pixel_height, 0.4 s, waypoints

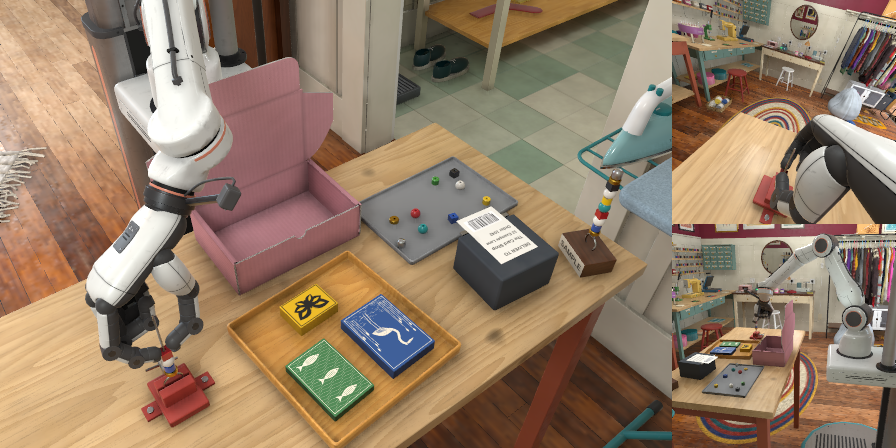R -226 676 472, 20 94 -29, -81 0 -58, 0, tips 25 50 155, 26 79 158, 9 62 96, -14 59 85, -30 57 77. Base. Camera 782, 0 68 73, 100 0 0

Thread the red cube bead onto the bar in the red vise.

R163354106500500500505t500495500i500506500m500500500r500500501l500500501 B499500500
